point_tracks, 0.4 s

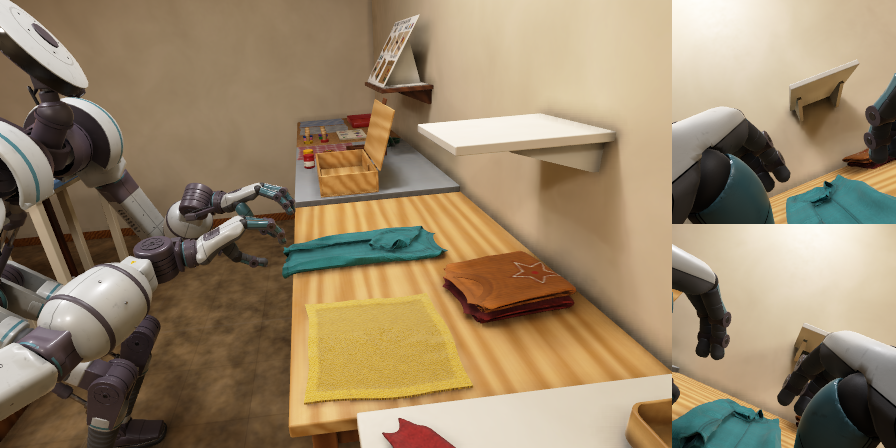R -163 60 966, 78 37 50, 55 -79 -27, 60, tips 21 18 153, 30 98 155, 5 98 155. L -153 -11 1077, 79 61 5, -60 76 27, 59, tips 22 -18 153, 30 -97 154, 6 -98 155. Base. Camera 493, -7 -91 -40
0: (223.3, 229.7, 0.905)
1: (260.3, 260.0, 0.977)
2: (276.8, 235.0, 0.955)
3: (0.021, 0.018, 0.153)
4: (0.030, 0.098, 0.155)
5: (0.005, 0.098, 0.155)
10: (243.5, 192.1, 1.072)
11: (270.7, 229.9, 1.088)
12: (287.0, 207.9, 1.067)
13: (0.022, -0.018, 0.153)
14: (0.030, -0.097, 0.154)
15: (0.006, -0.098, 0.155)
base: (0.000, 0.000, 0.000)

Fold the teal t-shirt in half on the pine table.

0: (217.9, 240.7, 0.917)
1: (259.5, 266.1, 0.985)
2: (272.0, 239.4, 0.960)
3: (0.022, 0.018, 0.153)
5: (0.006, 0.098, 0.154)
10: (234.5, 204.7, 1.082)
11: (266.7, 238.0, 1.095)
12: (278.9, 214.0, 1.071)
